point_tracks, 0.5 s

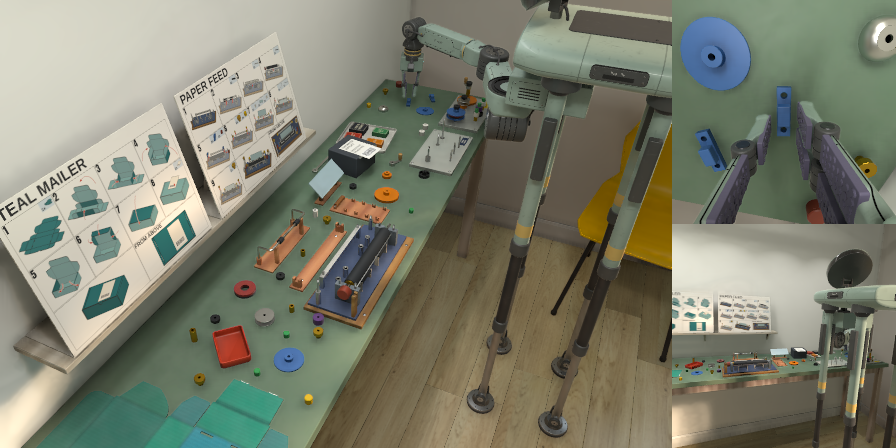R 284 -513 2319, 0 79 61, -99 -10 13, 24. Base. Camera 1826, 0 -80 -61
0: (410.9, 60.7, 2.246)
1: (414.2, 90.8, 2.316)
2: (402.8, 90.0, 2.322)
base: (0.000, 0.000, 0.000)

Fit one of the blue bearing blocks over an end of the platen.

0: (410.5, 65.9, 2.258)
1: (413.8, 95.7, 2.329)
2: (402.5, 94.9, 2.334)
